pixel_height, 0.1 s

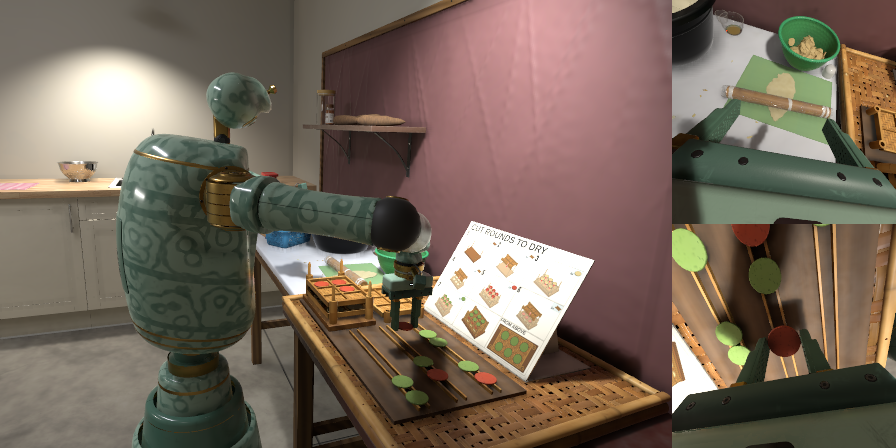R 176 453 989, -1 100 -1, -93 -1 -36, 42. L -61 359 1586, 70 64 31, 40 1 -92, 110. Base. Camera 563, 1 21 98, 100 -3 0

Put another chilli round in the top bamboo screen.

R392304142500500500499 L316226203500500500500 B500500500
